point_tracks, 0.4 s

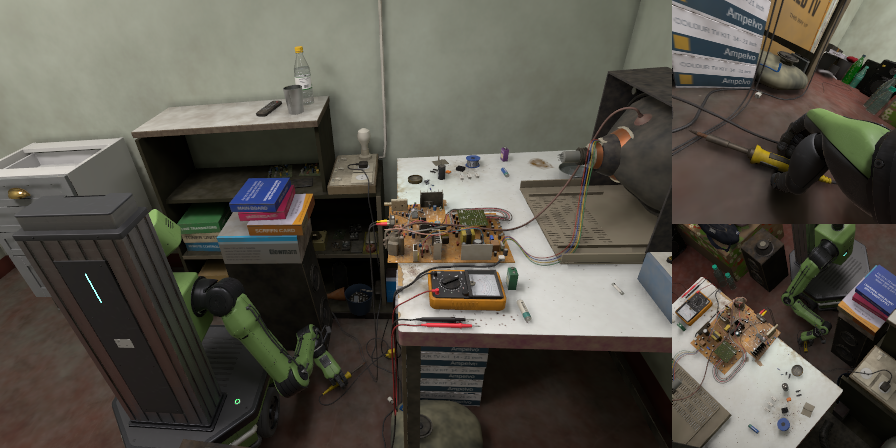R 18 612 1587, 34 79 51, 46 34 -82, 34, tips 14 22 124, 24 71 125, 7 71 126, -10 40 62. Camera 1380, -10 -84 -53
0: (328.8, 360.3, 1.526)
1: (336.3, 374.8, 1.610)
2: (342.8, 383.8, 1.565)
3: (0.014, 0.022, 0.124)
4: (0.024, 0.071, 0.125)
5: (0.007, 0.071, 0.126)
6: (-0.010, 0.040, 0.062)

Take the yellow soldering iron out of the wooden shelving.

0: (328.7, 359.7, 1.522)
1: (336.5, 374.2, 1.606)
2: (343.0, 383.2, 1.561)
3: (0.015, 0.022, 0.124)
4: (0.023, 0.072, 0.125)
6: (-0.010, 0.040, 0.065)
